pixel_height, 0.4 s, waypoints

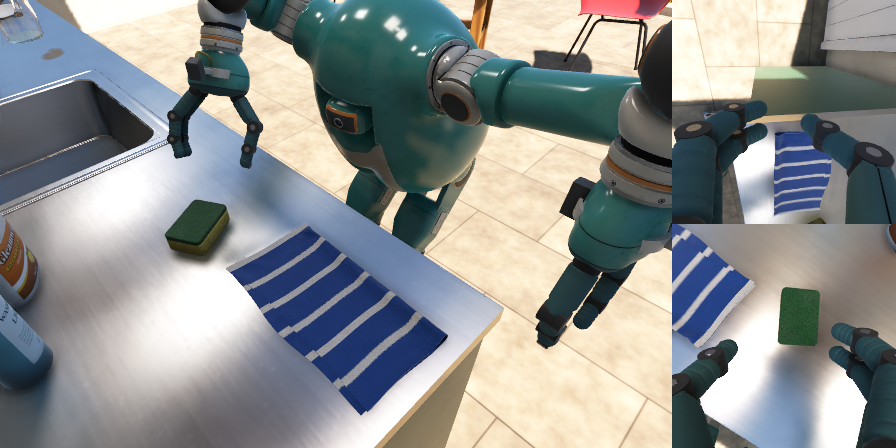R -204 365 557, -18 87 -46, -98 -11 19, 84, tips 0 -51 145, 12 50 147, -12 50 146. L 196 349 231, -12 99 -11, -75 -16 -64, 30, tips 0 24 146, 12 -23 147, -12 -23 146. Camera 497, -3 69 73, 100 4 0

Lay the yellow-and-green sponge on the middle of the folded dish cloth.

R197165112493518489500t500499500i500501500m500501500 L562319148499500501501t500501500i500500500m500500500
